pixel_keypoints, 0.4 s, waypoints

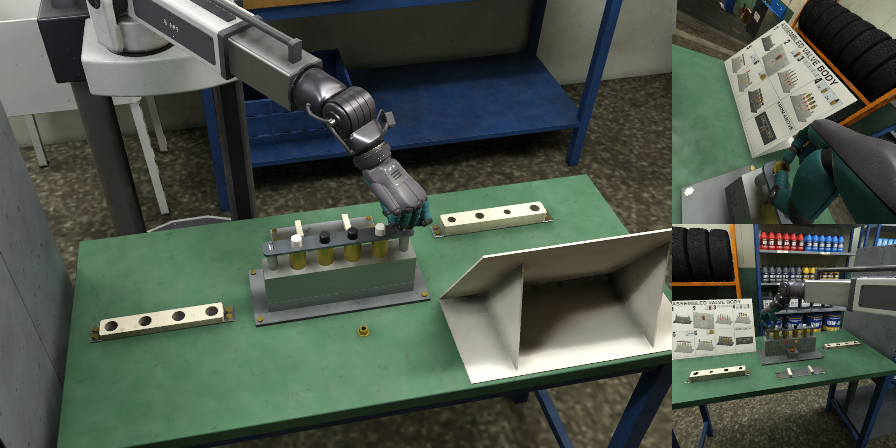R 120 5 1261, 2 75 66, 75 43 -50, 0, tips 18 34 104, 19 60 104, 7 32 70, -8 29 64, -17 31 57. Base. Camera 1014, -1 -74 -68

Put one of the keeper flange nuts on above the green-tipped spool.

R569425502t499503498i501494497m500500500r500500499l500500501
